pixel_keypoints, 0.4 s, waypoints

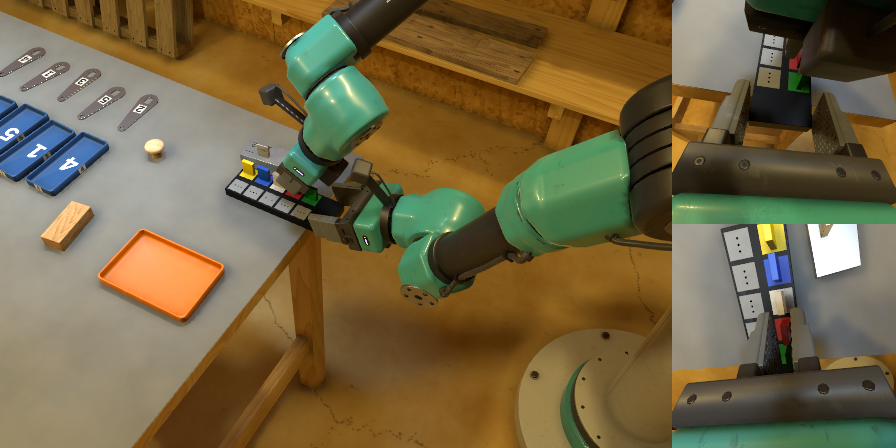R -64 -70 943, -42 38 82, 48 -67 56, 16. L -7 -21 925, -82 -13 55, 48 -67 56, 60. Camera 1545, 0 -64 -77

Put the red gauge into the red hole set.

R488344473441432463468384488 L562493498503456495480501502
